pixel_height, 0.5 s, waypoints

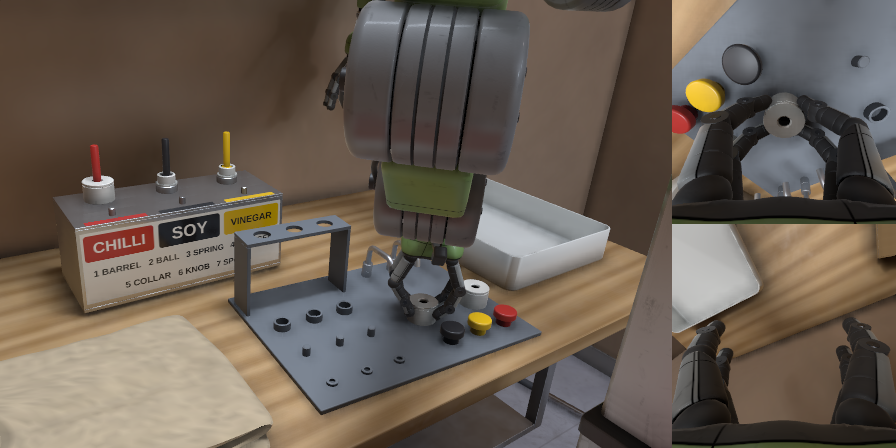R 74 244 1232, 0 100 0, -98 0 -22, 126, tips 18 -74 147, 18 74 147, -18 74 147, -18 -74 147. L 167 467 805, 0 100 0, -100 0 7, 26, tips 19 21 145, 18 -21 145, -18 -21 146, -18 22 146. Base. Camera 501, 3 39 92, 100 -6 0

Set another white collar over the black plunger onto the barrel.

R363102257501500500500 L394276084500484500485t499485494i500522492m500523491r500477491 B500500500
